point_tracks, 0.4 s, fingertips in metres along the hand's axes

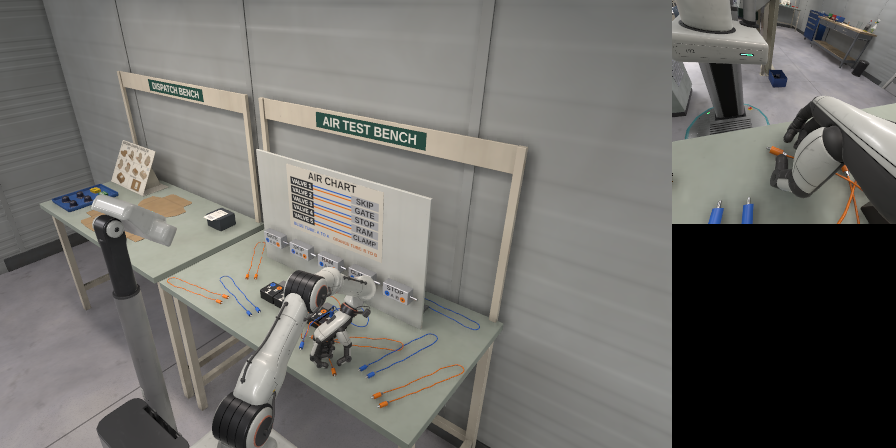R -11 500 1621, 10 99 11, -98 12 -18, 13, tips 24 42 154, 24 92 156, 9 61 106, -14 57 93, -30 55 84. Base. Camera 2063, -2 -89 -46
0: (328.4, 333.2, 1.608)
1: (336.6, 365.4, 1.624)
2: (327.3, 367.1, 1.618)
3 thumb: (0.024, 0.042, 0.154)
4 index: (0.024, 0.092, 0.156)
5 middle: (0.009, 0.061, 0.106)
6 ring: (-0.014, 0.057, 0.093)
7 little: (-0.030, 0.055, 0.084)
base: (0.000, 0.000, 0.000)

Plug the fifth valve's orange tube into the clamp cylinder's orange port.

0: (328.8, 339.3, 1.610)
1: (337.1, 371.5, 1.626)
2: (327.7, 373.2, 1.619)
5 middle: (0.009, 0.062, 0.106)
6 ring: (-0.014, 0.058, 0.093)
7 little: (-0.030, 0.055, 0.085)
